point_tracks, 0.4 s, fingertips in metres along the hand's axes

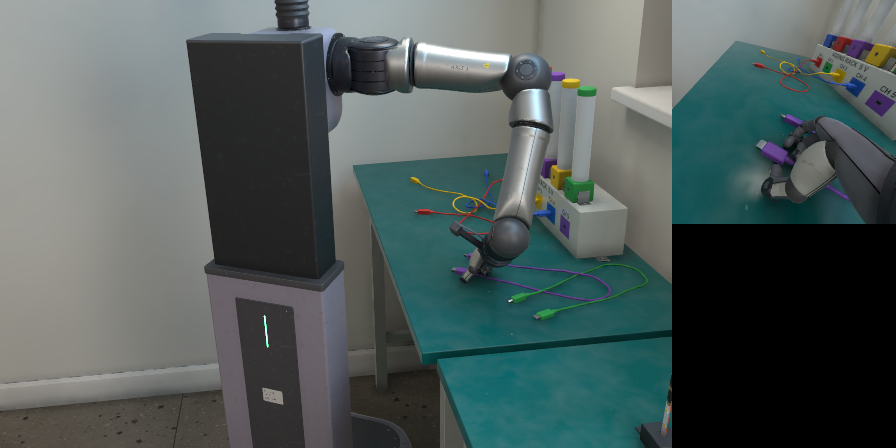R 262 102 1437, -44 69 57, 47 -36 80, 17, tips 14 19 90, 14 60 91, 6 36 62, -8 34 56. Base. Camera 653, -5 -92 -38
0: (499.8, 233.2, 1.368)
1: (462.4, 277.8, 1.422)
2: (468.4, 270.1, 1.452)
3 thumb: (0.014, 0.019, 0.090)
4 index: (0.014, 0.060, 0.091)
5 middle: (0.006, 0.036, 0.062)
6 ring: (-0.008, 0.034, 0.056)
base: (0.000, 0.000, 0.000)

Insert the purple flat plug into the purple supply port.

0: (499.6, 233.8, 1.369)
1: (462.8, 277.7, 1.426)
2: (467.7, 271.4, 1.450)
3 thumb: (0.014, 0.023, 0.090)
4 index: (0.014, 0.056, 0.091)
6 ring: (-0.008, 0.034, 0.055)
